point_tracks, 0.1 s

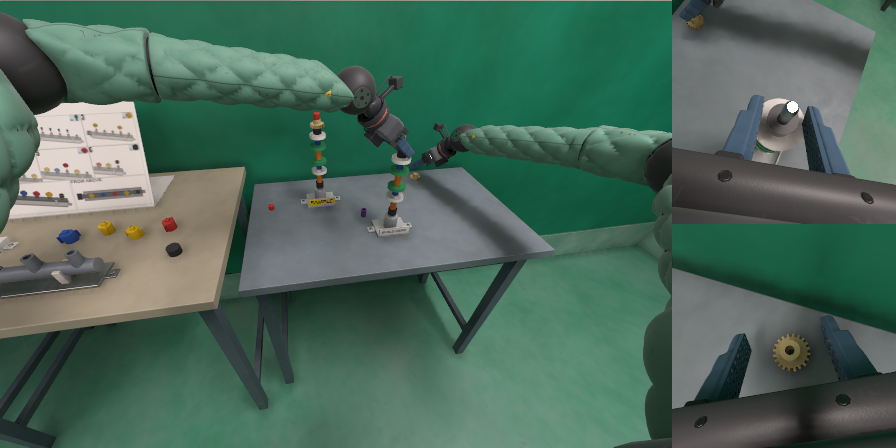R 328 -240 1033, -46 20 87, 76 -41 50, 64. L 172 -191 661, 65 37 67, 39 59 -71, 37. Camera 545, 0 -77 -64
0: (441.8, 149.4, 0.929)
1: (410.7, 166.0, 1.012)
2: (423.5, 159.8, 1.054)
10: (376.8, 118.0, 0.581)
11: (409.0, 152.3, 0.641)
12: (396.2, 143.9, 0.681)

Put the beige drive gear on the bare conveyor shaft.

10: (375.3, 117.3, 0.579)
11: (407.7, 151.8, 0.638)
12: (395.0, 143.3, 0.678)
